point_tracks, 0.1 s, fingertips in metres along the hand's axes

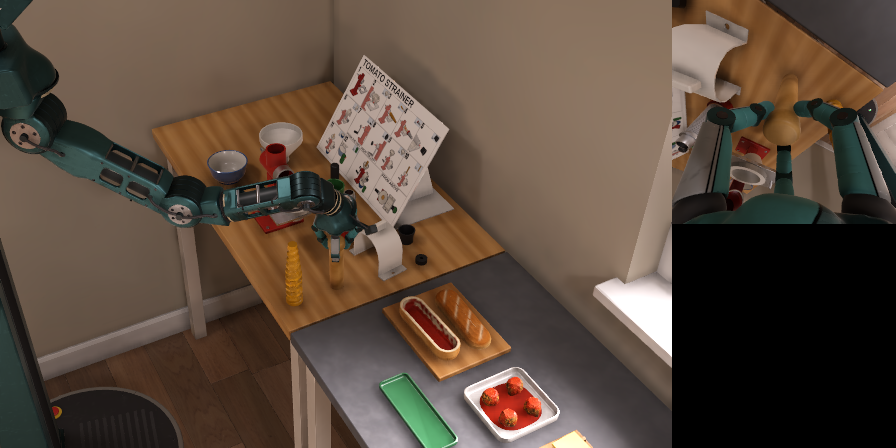R 1 54 2070, 1 65 76, -89 35 -29, 27, tips 0 -22 152, 19 11 152, -19 11 152. Base. Camera 2335, 0 -78 -63
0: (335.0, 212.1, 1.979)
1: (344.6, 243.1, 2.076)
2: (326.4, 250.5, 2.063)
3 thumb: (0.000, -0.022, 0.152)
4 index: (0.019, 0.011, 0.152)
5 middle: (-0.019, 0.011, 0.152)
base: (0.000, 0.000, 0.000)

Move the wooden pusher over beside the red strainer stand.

0: (335.0, 210.0, 1.975)
1: (341.7, 242.3, 2.070)
2: (329.4, 247.4, 2.061)
3 thumb: (0.000, -0.002, 0.142)
4 index: (-0.006, -0.004, 0.136)
5 middle: (0.006, -0.004, 0.136)
